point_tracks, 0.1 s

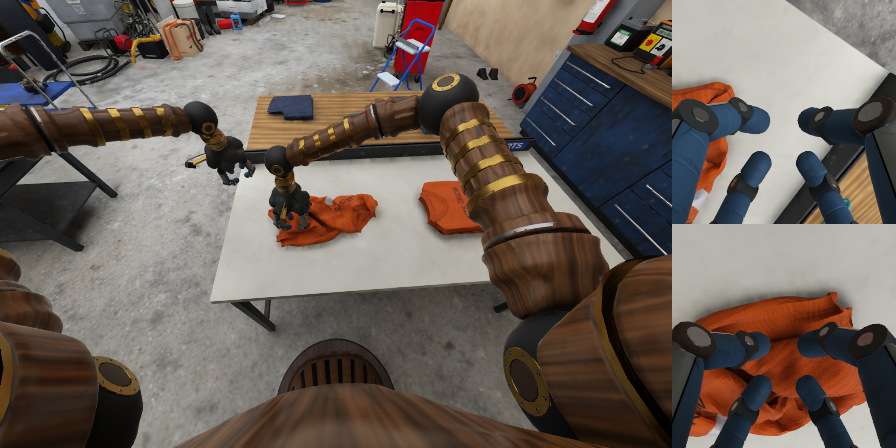R -153 -10 844, 0 57 82, -68 -60 42, 40, tips 0 -30 179, 30 0 179, 0 29 179, -29 0 179. L -375 -199 861, -6 28 96, -98 -22 0, 41, tips 0 30 179, 30 0 178, 0 -30 179, -30 0 179. Base. Head -5 55. Camera 836, 0 -57 -82
0: (288.8, 199.2, 0.746)
1: (299.1, 225.1, 0.832)
2: (289.6, 215.6, 0.857)
3: (0.000, -0.030, 0.179)
4: (0.030, 0.000, 0.179)
5: (0.000, 0.029, 0.179)
6: (-0.029, 0.000, 0.179)
10: (224.8, 153.3, 0.746)
11: (229.9, 169.6, 0.861)
12: (245.3, 173.1, 0.861)
13: (0.000, 0.030, 0.179)
14: (0.030, 0.000, 0.178)
15: (0.000, -0.030, 0.179)
16: (-0.030, 0.000, 0.179)
base: (0.000, 0.000, 0.000)
head: (-0.087, 0.958)

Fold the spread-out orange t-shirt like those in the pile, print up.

0: (282.5, 202.2, 0.760)
1: (293.0, 227.4, 0.846)
2: (284.2, 217.6, 0.872)
5: (0.000, 0.030, 0.179)
6: (-0.030, 0.000, 0.179)
10: (226.2, 154.8, 0.766)
11: (230.6, 173.3, 0.878)
12: (246.0, 175.3, 0.879)
16: (-0.030, 0.001, 0.179)
head: (-0.089, 0.959)
